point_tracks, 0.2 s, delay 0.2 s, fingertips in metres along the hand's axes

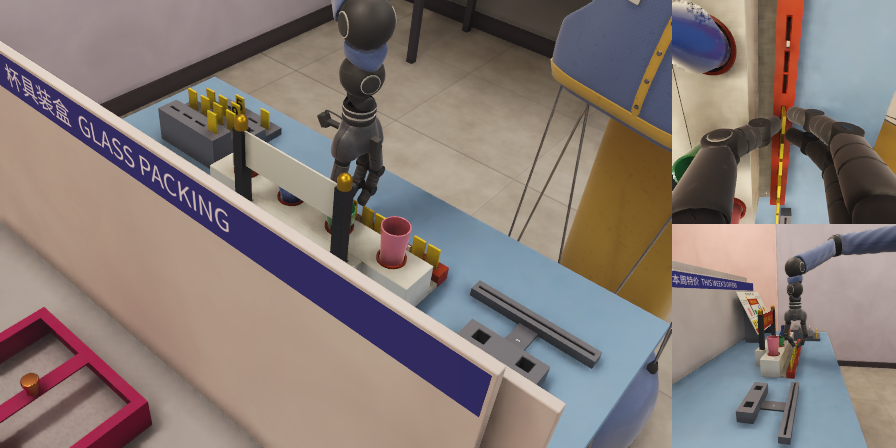R 31 -54 1383, -5 74 67, 66 -48 58, 5, tips 0 -15 177, 15 13 178, -15 13 178. Base. Camera 942, 6 -75 -65
0: (355.6, 143.4, 1.303)
1: (347.3, 197.7, 1.376)
2: (355.7, 191.7, 1.391)
3 thumb: (0.000, -0.015, 0.177)
4 index: (0.015, 0.013, 0.178)
5 middle: (-0.015, 0.013, 0.178)
base: (0.000, 0.000, 0.000)

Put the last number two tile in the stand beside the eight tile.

0: (353.2, 122.2, 1.300)
1: (343.7, 178.6, 1.371)
2: (354.6, 171.1, 1.390)
3 thumb: (0.000, -0.018, 0.177)
4 index: (0.015, 0.018, 0.179)
5 middle: (-0.015, 0.017, 0.178)
